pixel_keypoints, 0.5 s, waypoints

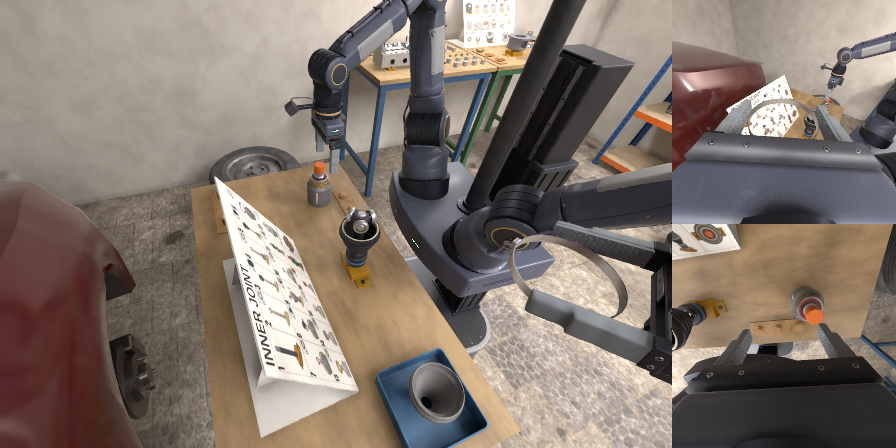R -25 -178 823, -4 71 71, -36 -67 65, 96. L 200 38 278, -79 -32 52, 60 -55 58, 92. Base. Camera 656, 4 -70 -71

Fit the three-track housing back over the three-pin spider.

R482340576489416573476384566 L888660500727514489706619514 B500500500
